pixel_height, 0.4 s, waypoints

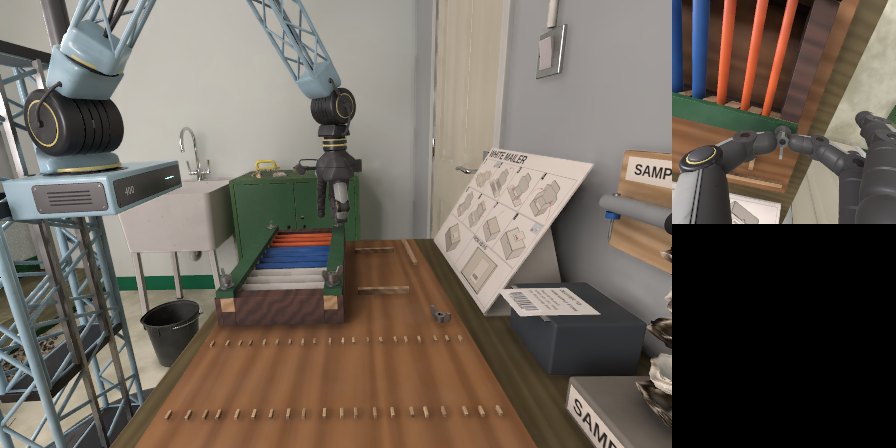R -5 231 873, 0 100 0, -18 0 98, 12, tips 0 -21 158, 30 100 173, 0 15 159, -30 100 173. Camera 322, -1 27 96, 100 5 0

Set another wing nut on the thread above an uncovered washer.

R337219089500500500504t500498500i500501500m500502501r500501500
